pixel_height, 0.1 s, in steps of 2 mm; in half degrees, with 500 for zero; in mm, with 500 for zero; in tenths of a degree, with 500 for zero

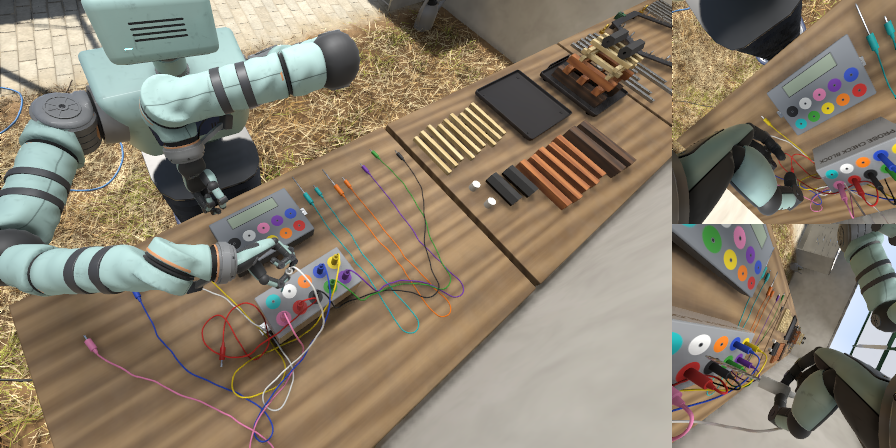R -3 548 179, 80 47 -37, 41 1 91, 2, tips 13 28 90, 16 48 91, 5 38 53. L -146 546 297, 62 40 -68, 46 -88 -10, 10, tips 14 -23 91, 15 -56 92, 5 -36 62. Base. Camera 1584, 12 88 46, 99 -14 0

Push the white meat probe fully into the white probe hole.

R292275512500499500498t501507497i501492496m500500499 L221211519500500500501t500500500i500501500m500500500 B500500500
